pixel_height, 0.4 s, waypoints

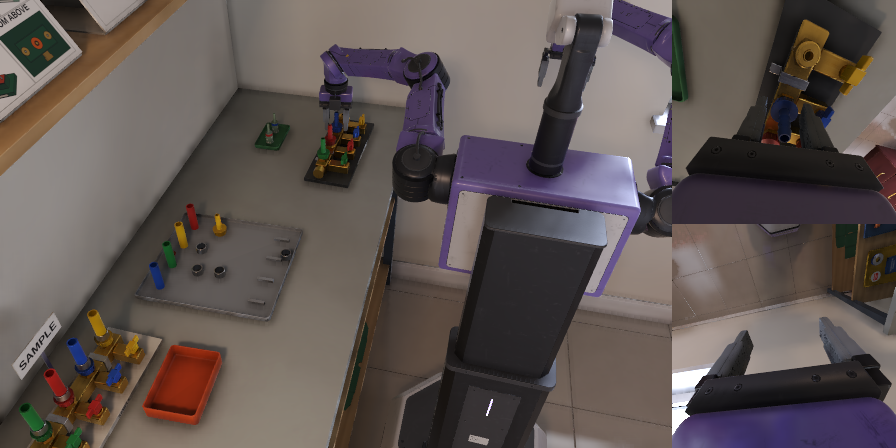R 582 755 1350, 0 100 0, -97 0 26, 94. L -4 972 1490, 0 100 0, 100 0 -9, 46. Base. Camera 1046, 0 68 73, 100 1 0

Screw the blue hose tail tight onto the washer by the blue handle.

R560082291 L335124075500481500460 B500500500
